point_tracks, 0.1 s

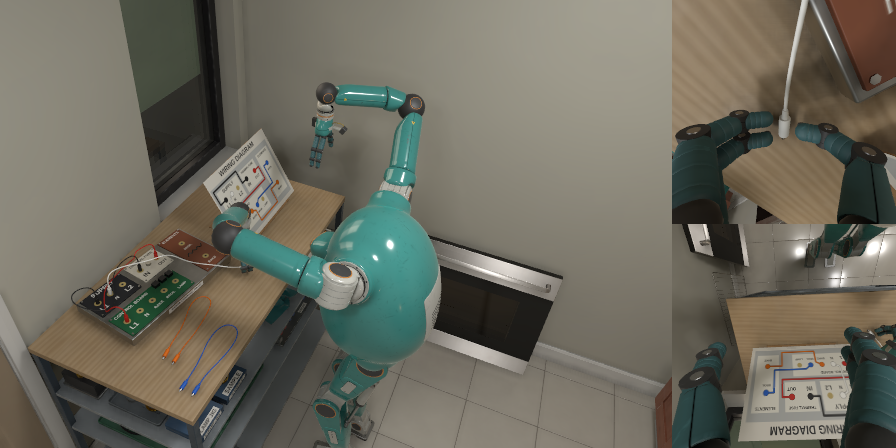R -47 -254 1940, -7 76 64, -38 58 -72, 126, tips 0 -75 146, 12 74 147, -12 74 147. L -325 150 1922, -3 80 60, -37 -57 74, 21, tips 0 20 130, 12 -19 131, -12 -19 131. Base. Camera 1386, 7 -76 -64
0: (323.8, 122.8, 1.863)
1: (329.8, 142.7, 1.993)
2: (313.8, 162.4, 1.887)
3: (0.000, -0.075, 0.146)
4: (0.012, 0.074, 0.147)
5: (-0.012, 0.074, 0.147)
10: (241.1, 238.9, 1.850)
11: (242.1, 261.6, 1.937)
12: (245.0, 268.9, 1.907)
13: (0.000, 0.020, 0.130)
14: (0.012, -0.019, 0.131)
15: (-0.012, -0.019, 0.131)
base: (0.000, 0.000, 0.000)

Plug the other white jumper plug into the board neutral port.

0: (323.7, 122.8, 1.863)
1: (329.7, 142.7, 1.993)
2: (313.7, 162.4, 1.887)
10: (240.5, 241.1, 1.854)
11: (241.4, 263.6, 1.942)
12: (244.2, 271.0, 1.911)
14: (0.012, -0.018, 0.131)
15: (-0.012, -0.019, 0.130)
